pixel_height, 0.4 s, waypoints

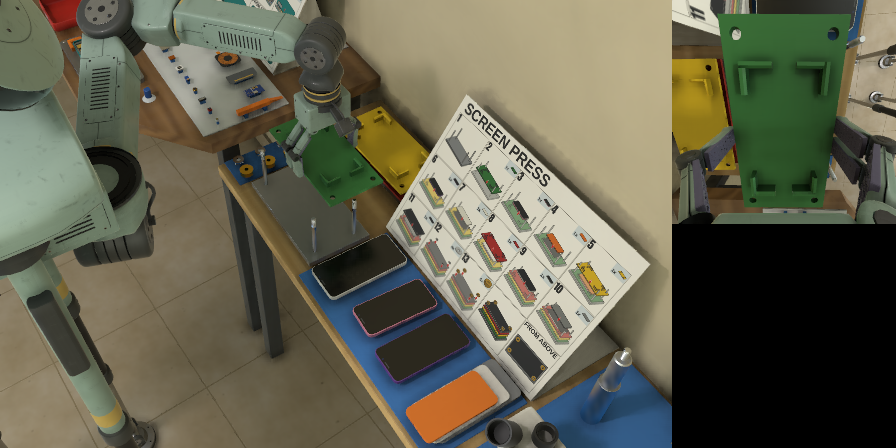R -29 974 974, 0 100 1, -85 1 -52, 109. Camera 1099, -1 77 64, 100 1 0

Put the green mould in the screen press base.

R306168114499501500488
